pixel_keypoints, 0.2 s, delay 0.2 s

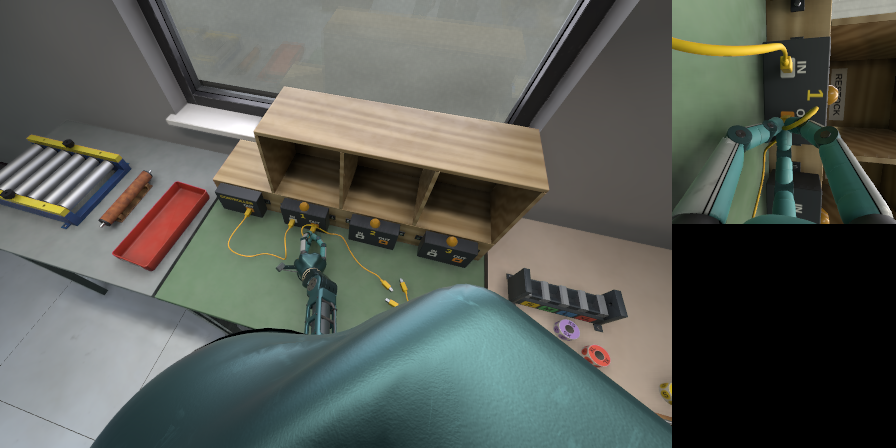R -83 44 927, -4 -74 67, 54 -58 -61, 0, tips 0 -10 154, 8 5 154, -4 2 150. Base. Head -43 57. Camera 854, 0 -54 -84

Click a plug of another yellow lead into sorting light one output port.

R473561499472521504477513497t500491498i507504498m488507502 B500500500
